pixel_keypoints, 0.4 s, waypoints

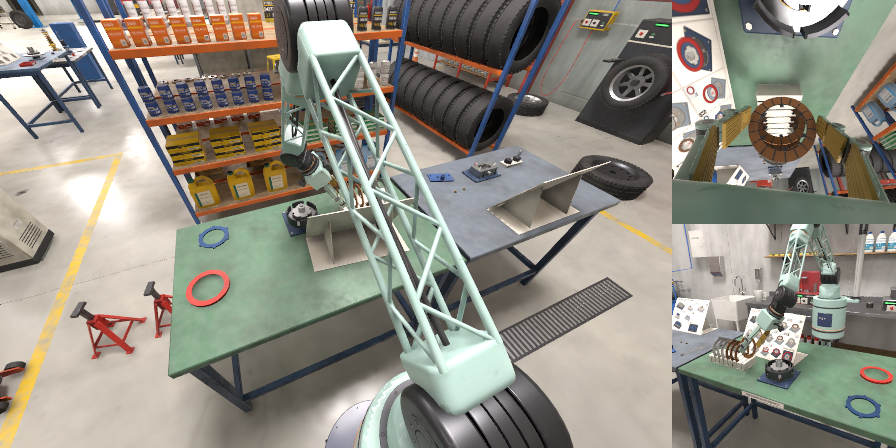R 16 -143 1171, 50 35 80, -33 -77 54, 125. Base. Camera 1712, 0 -71 -71

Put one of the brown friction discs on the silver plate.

R495421485500466486493437486 B500500500
